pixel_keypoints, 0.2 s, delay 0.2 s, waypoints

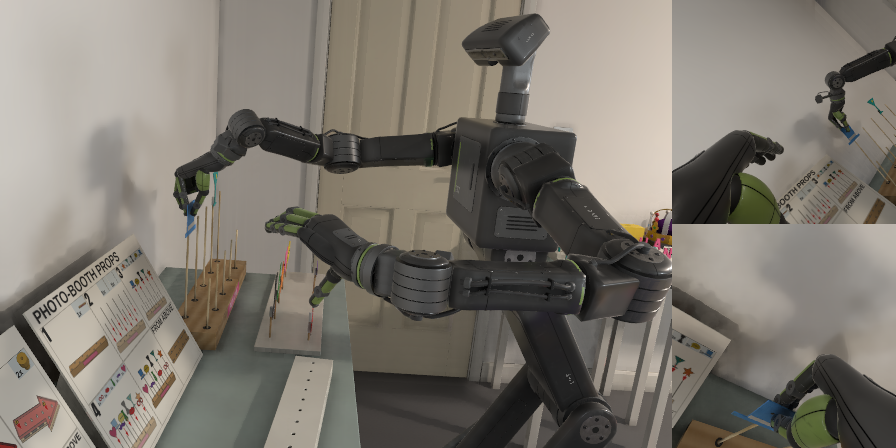R -322 -32 1290, -15 95 26, -98 -18 12, 0, tips 15 39 124, 24 49 125, 7 52 126, -10 43 56, -22 42 51. L -52 55 849, -62 42 66, 39 90 -21, 96, tips 15 12 123, 21 -106 124, 4 -106 125, -13 -107 122, -28 -104 102. Base. Camera 1371, 8 -97 -24

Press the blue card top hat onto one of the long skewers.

R359404502359485502348482503t502514495i499496499m499493497r500500500l500500500 L515504499479610500449502500 B500500500
